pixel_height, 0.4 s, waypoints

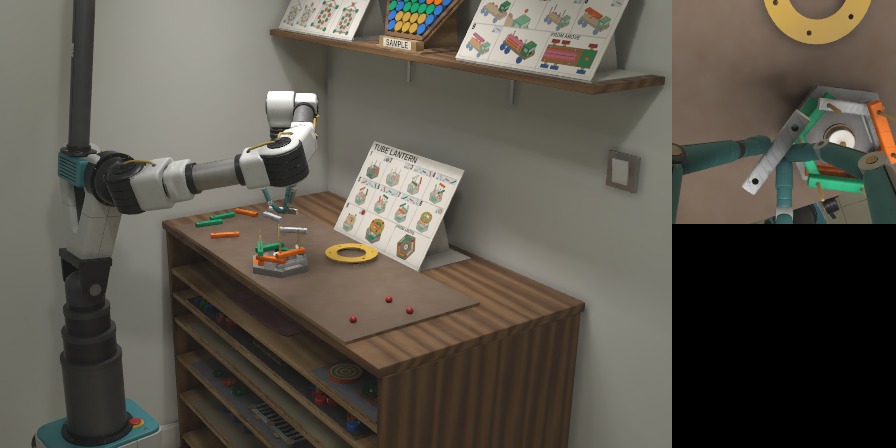R -147 717 2274, 1 100 0, -29 1 -96, 10, tips 0 -20 199, 4 5 199, -7 4 198. Base. Camera 863, 0 32 95, 100 0 0

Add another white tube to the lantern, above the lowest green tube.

R286219131499514500490t500505499i496495498m502498499 B500500500
